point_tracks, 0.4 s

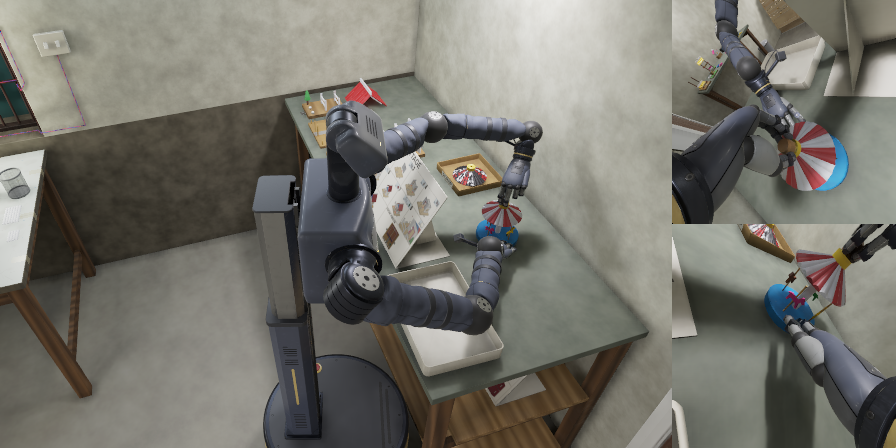R 495 137 1709, 6 70 71, 54 -62 57, 29, tips 55 104 74, 27 144 97, 4 153 102, -18 145 97, -40 123 85. L 547 -80 1704, 3 74 67, 47 -60 65, 17, tips 15 -31 124, 25 -62 125, 6 -63 125, -10 -43 56, -22 -42 51. Base. Camera 1273, -3 -74 -68
0: (493.3, 240.1, 1.624)
1: (484.9, 270.4, 1.695)
2: (490.5, 260.2, 1.723)
3: (0.055, 0.104, 0.074)
4: (0.027, 0.144, 0.097)
5: (0.004, 0.153, 0.102)
6: (-0.018, 0.145, 0.097)
7: (-0.040, 0.123, 0.085)
10: (511.4, 168.0, 1.624)
11: (505.8, 194.9, 1.717)
12: (502.8, 201.5, 1.692)
13: (0.015, -0.031, 0.124)
14: (0.025, -0.062, 0.125)
15: (0.006, -0.063, 0.125)
16: (-0.010, -0.043, 0.056)
17: (-0.022, -0.042, 0.051)
base: (0.000, 0.000, 0.000)

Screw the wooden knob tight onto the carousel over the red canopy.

0: (493.7, 241.8, 1.630)
1: (485.3, 271.4, 1.701)
2: (489.2, 264.7, 1.722)
5: (0.005, 0.139, 0.115)
6: (-0.018, 0.144, 0.098)
10: (512.2, 168.7, 1.624)
11: (507.9, 197.8, 1.707)
12: (501.8, 199.4, 1.702)
13: (0.015, -0.048, 0.118)
14: (0.023, -0.054, 0.123)
15: (0.006, -0.056, 0.122)
17: (-0.021, -0.041, 0.052)
